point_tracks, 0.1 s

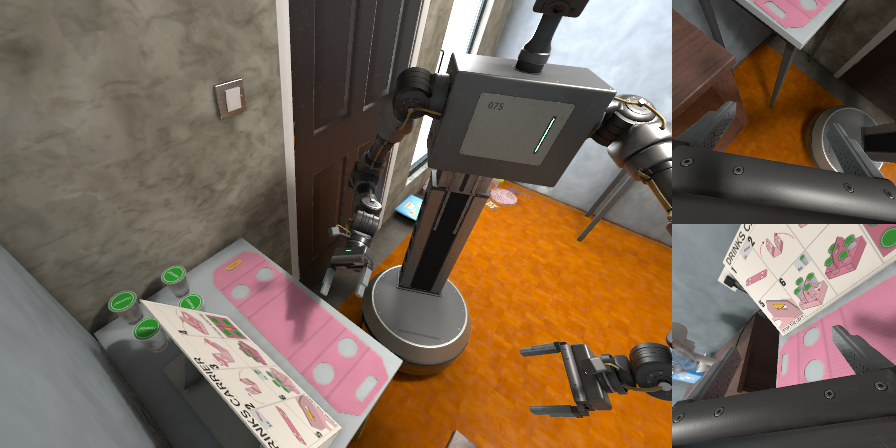R 14 172 797, -33 81 -49, -73 11 67, 110. L 425 338 675, -68 39 62, 23 -69 69, 110. Base. Camera 1581, 6 -73 -69
0: (354.1, 250.0, 0.856)
1: (360.2, 290.7, 0.754)
2: (322.5, 289.1, 0.841)
10: (597.5, 373.7, 0.600)
11: (525.3, 349.5, 0.719)
12: (537.3, 411.6, 0.630)
base: (0.000, 0.000, 0.000)

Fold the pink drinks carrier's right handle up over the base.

0: (359.7, 251.7, 0.903)
1: (366.2, 284.5, 0.787)
2: (335.4, 292.9, 0.882)
10: (585.5, 375.8, 0.617)
11: (517.0, 358.1, 0.735)
12: (535.2, 420.7, 0.641)
